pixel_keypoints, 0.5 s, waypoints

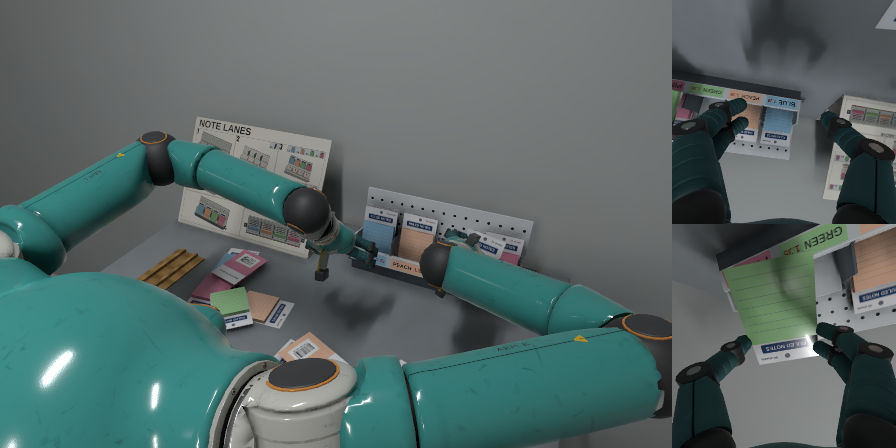R 282 56 893, 50 -3 86, -76 -48 43, 69, tips 0 -45 145, 12 42 146, -12 41 147. L 21 64 908, 28 36 89, -93 -12 34, 82, tips 0 50 145, 12 -48 147, -12 -49 147. Base. Camera 690, -1 -84 -54

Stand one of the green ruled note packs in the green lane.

R611538582641504574607485553t500511499i500490499m500490499 L492517502484540503534552501t500501500m500499500 B500500500
